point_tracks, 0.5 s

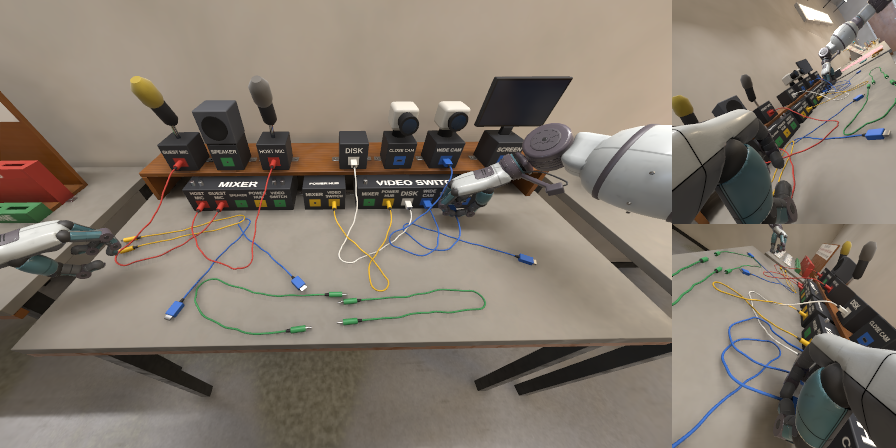R 345 -28 661, -6 65 76, -98 -16 7, 0, tips 24 46 134, 28 66 136, 9 54 87. L -510 78 507, 39 39 83, -68 73 -2, 9, tips 24 -37 133, 26 -79 136, 8 -54 93. Base. Head 0 45. Camera 480, 0 -71 -71
0: (473.0, 181.4, 0.571)
1: (455.2, 214.1, 0.661)
2: (448.3, 213.0, 0.662)
3: (0.024, 0.046, 0.134)
4: (0.028, 0.066, 0.136)
5: (0.009, 0.054, 0.087)
10: (28.1, 240.2, 0.407)
11: (105.0, 262.2, 0.506)
12: (114.0, 252.7, 0.507)
13: (0.024, -0.037, 0.133)
14: (0.026, -0.079, 0.136)
15: (0.008, -0.054, 0.093)
base: (0.000, 0.000, 0.000)
head: (0.000, 0.785)

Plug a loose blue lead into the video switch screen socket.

0: (467.4, 178.9, 0.591)
1: (451.0, 210.9, 0.682)
2: (444.3, 209.8, 0.683)
3: (0.025, 0.050, 0.132)
4: (0.029, 0.062, 0.134)
13: (0.024, -0.037, 0.134)
15: (0.008, -0.054, 0.092)
